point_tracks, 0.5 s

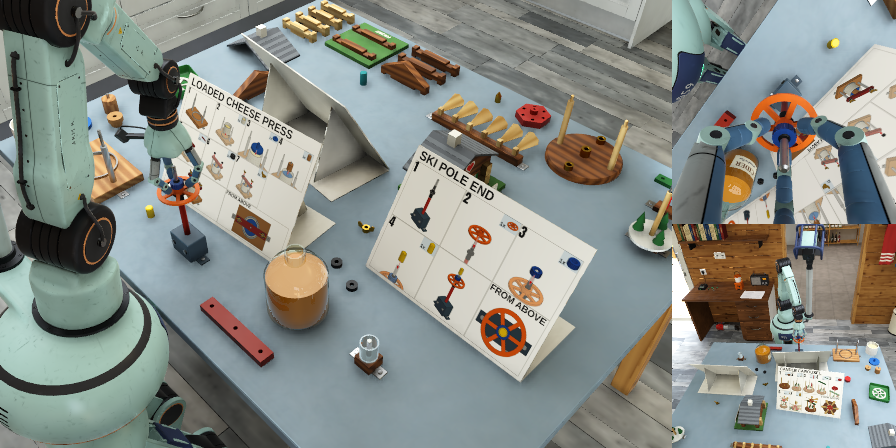R -335 -90 1467, 0 72 69, 53 -59 61, 36, tips 0 -26 146, 22 13 146, -22 13 146. Base. Camera 1169, 0 -72 -70
0: (165.3, 133.6, 1.384)
1: (166.0, 187.5, 1.450)
2: (183.9, 172.8, 1.484)
3: (0.000, -0.026, 0.146)
4: (0.022, 0.013, 0.146)
5: (-0.022, 0.013, 0.146)
base: (0.000, 0.000, 0.000)

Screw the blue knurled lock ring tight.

0: (165.0, 133.5, 1.384)
1: (179.7, 187.7, 1.449)
2: (170.6, 172.5, 1.485)
4: (0.022, 0.012, 0.146)
5: (-0.023, 0.013, 0.147)
